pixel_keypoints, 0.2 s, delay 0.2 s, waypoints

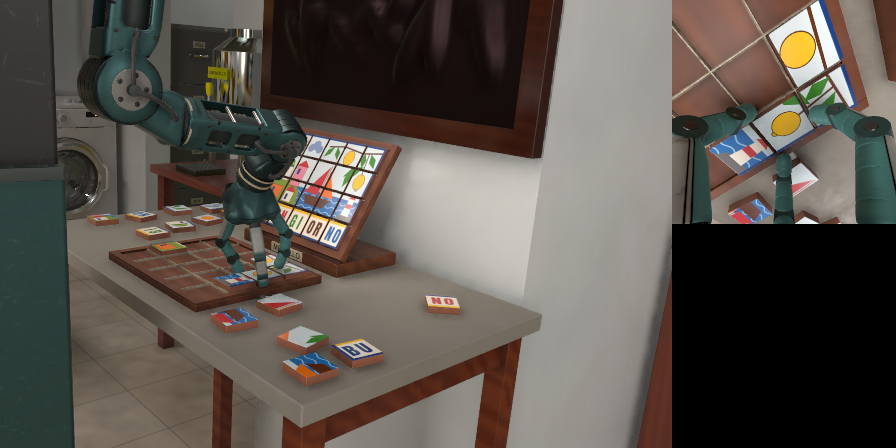R -131 76 1144, 9 94 33, 94 3 -33, 66, tips 0 -41 152, 33 19 152, -38 22 152. Base. Camera 1195, 6 -97 -24

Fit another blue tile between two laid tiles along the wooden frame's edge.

R417447494403545495450548493t500499500i502501500m501499500 B500500500
